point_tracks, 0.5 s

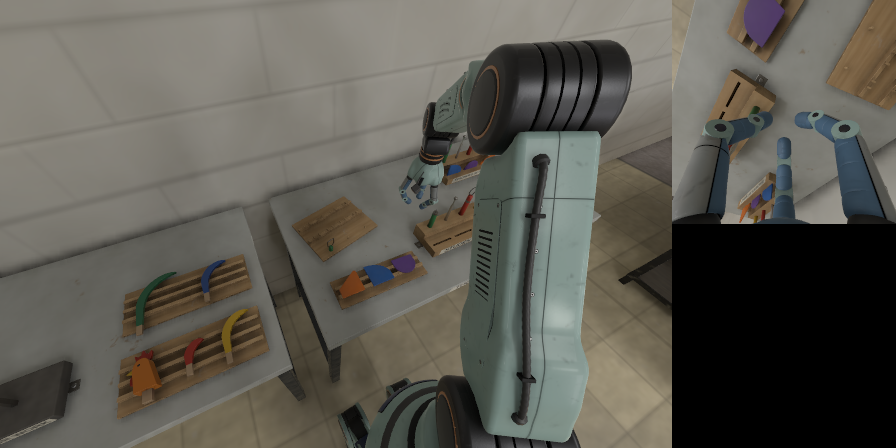R 241 -72 782, 1 64 77, -50 -66 56, 30, tips 0 -24 147, 19 12 146, -20 12 146. Base. Camera 720, 0 -65 -76
0: (426.4, 166.4, 0.690)
1: (421.8, 204.1, 0.769)
2: (410.4, 193.9, 0.796)
3: (0.000, -0.024, 0.147)
4: (0.019, 0.012, 0.146)
5: (-0.020, 0.012, 0.146)
base: (0.000, 0.000, 0.000)

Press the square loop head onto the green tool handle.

0: (378.8, 183.6, 0.690)
1: (379.1, 219.3, 0.769)
2: (368.2, 208.8, 0.795)
3: (0.000, -0.024, 0.146)
4: (0.020, 0.012, 0.146)
5: (-0.020, 0.011, 0.146)
